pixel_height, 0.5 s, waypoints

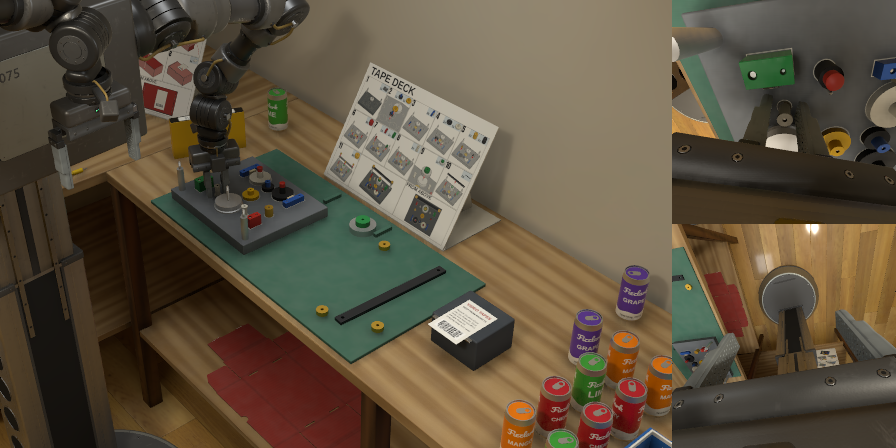R -361 801 1311, 0 100 0, -72 0 -70, 110. L -283 1284 1987, 0 100 0, 94 0 33, 27. Base. Camera 1335, 0 57 82, 100 0 0

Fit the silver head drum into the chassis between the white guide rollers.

R100164534 L228174098500500500501 B500500500
